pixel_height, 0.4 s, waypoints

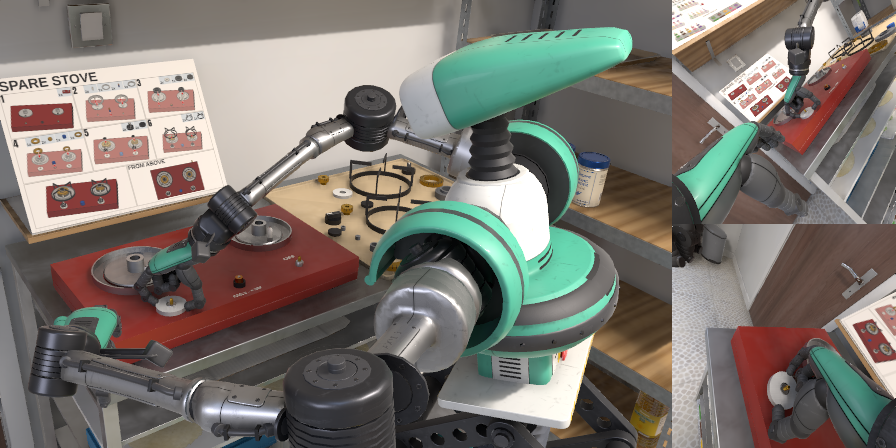R -249 667 991, -1 100 1, -99 -1 15, 30, tips 16 16 110, 16 77 111, 7 45 62, -10 43 56, -22 42 50. L -284 608 762, -6 92 39, 13 39 -91, 90, tips 15 6 125, 21 -99 126, 4 -99 125, -12 -100 122, -28 -99 104. Base. Camera 729, 2 44 90, 100 -5 0

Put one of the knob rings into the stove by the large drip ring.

R170306064500501499499t500500501i500499500m500500500r500500500l501500500 L107361121t500500500i500500500m500500500r500500500l500499500 B500500500
